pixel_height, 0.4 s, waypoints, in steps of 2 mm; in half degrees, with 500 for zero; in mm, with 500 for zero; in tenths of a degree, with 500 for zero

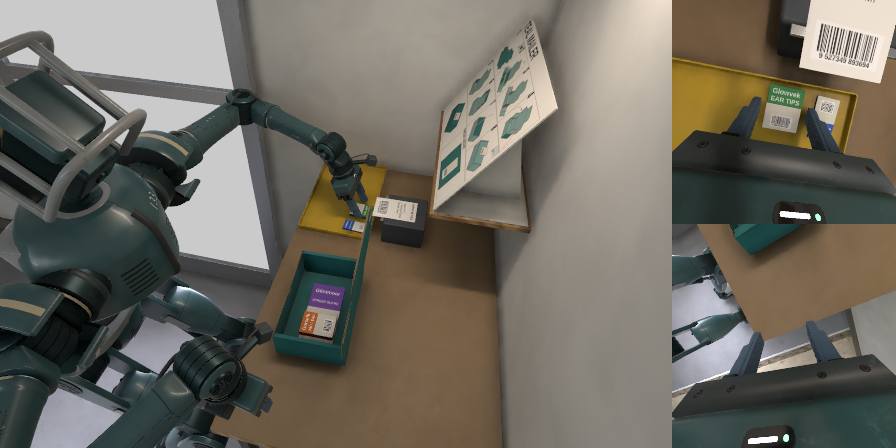R -151 703 268, 9 98 19, 92 0 -40, 60. L 70 807 855, 40 91 -12, -28 0 -96, 62. Base. Camera 1637, 0 72 70, 100 0 0

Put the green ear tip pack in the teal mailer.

R247396467 L361208409500500500500 B500500500
